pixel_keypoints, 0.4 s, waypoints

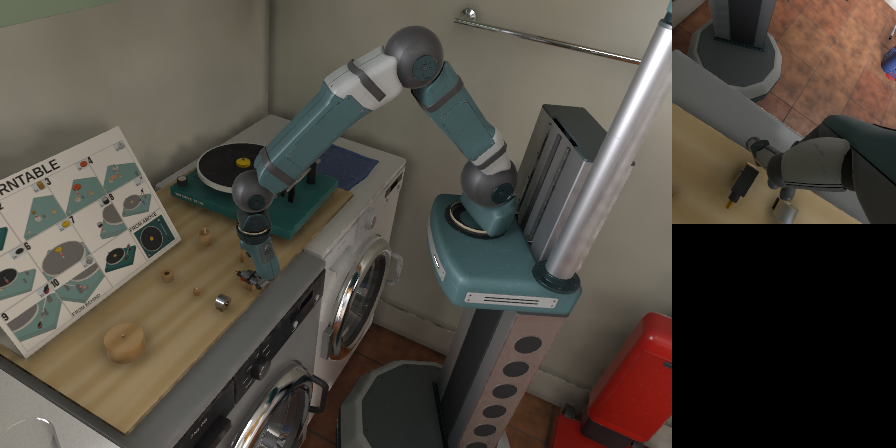R -187 105 1061, -55 38 74, 59 81 2, 0, tips 62 56 108, 20 47 121, 5 43 114. Base. Camera 1678, 9 -79 -60

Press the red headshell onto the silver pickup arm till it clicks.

R427549522400570521405581521t500500500i500500500m500500500 B500500500
